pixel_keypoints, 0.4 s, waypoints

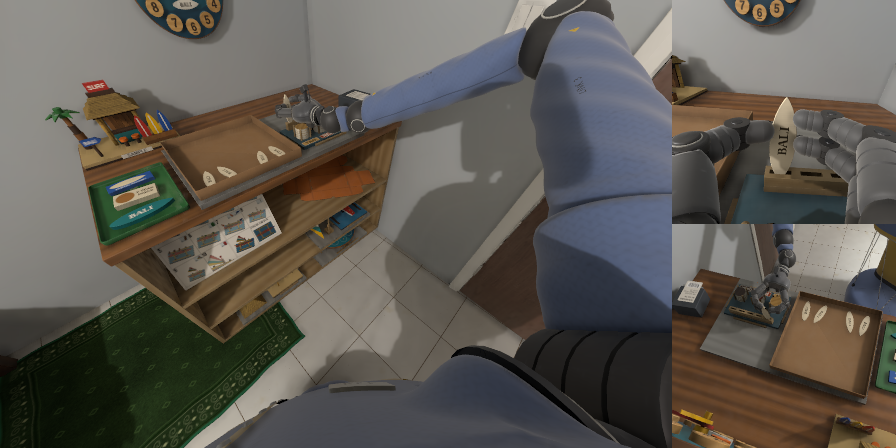R -187 -457 858, -66 -49 57, 74 -51 43, 19, tips 0 -22 159, 15 19 161, -15 22 160. Base. Camera 456, 0 -67 -74

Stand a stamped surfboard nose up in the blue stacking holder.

R471341515449327509455325501t500514491i500491495m500488494 B500500500
